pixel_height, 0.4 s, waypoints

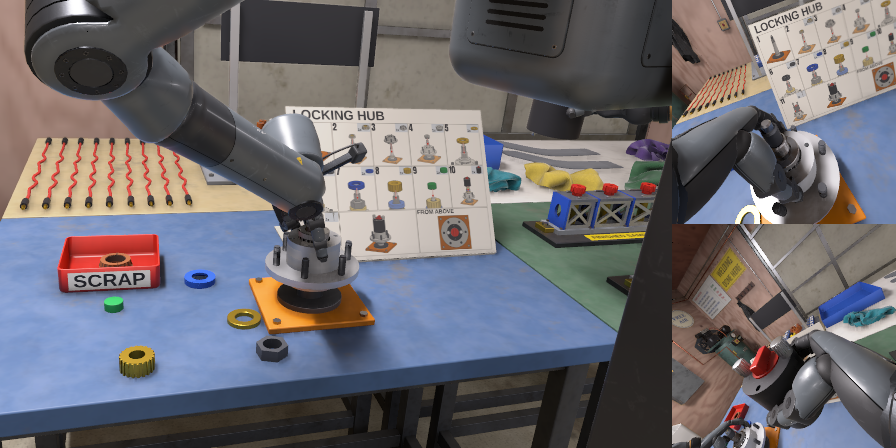R 377 160 1032, -95 26 -15, -16 0 99, 77, tips 10 1 123, 28 93 125, 6 95 125, -17 95 121. L -4 390 931, 31 94 11, 37 -1 -93, 75, tips 13 -1 124, 28 -92 125, 6 -93 125, -14 -43 56. Base. Camera 505, 3 36 93, 100 -8 0

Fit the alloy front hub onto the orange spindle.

R561100347500500500485t509543496i499476500m499486500r501494501 L313239116501500500500t500501500i500499500m500499500r500500500 B500500500
